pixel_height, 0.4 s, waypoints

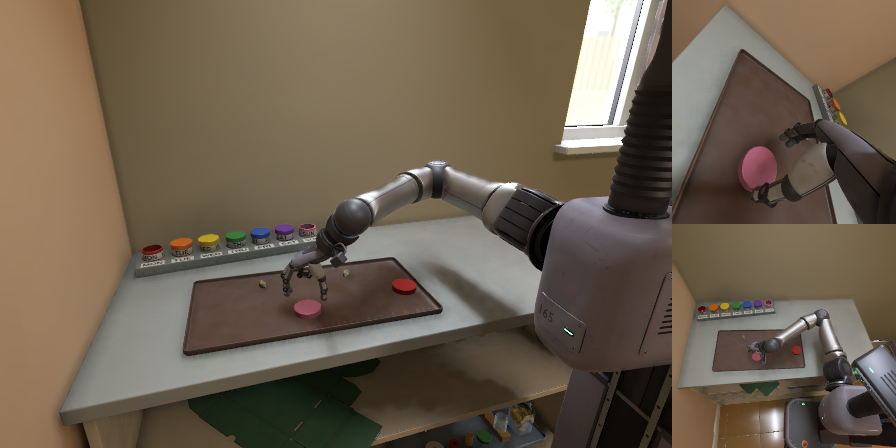R -64 411 690, 0 100 0, -95 0 30, 67, tips 13 0 104, 20 79 106, 5 79 105, -9 34 55. Base. Camera 461, 0 35 94, 100 0 0

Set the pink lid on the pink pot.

R305304019500500500501t500500500i500500500m500500500r500500499 B500500500
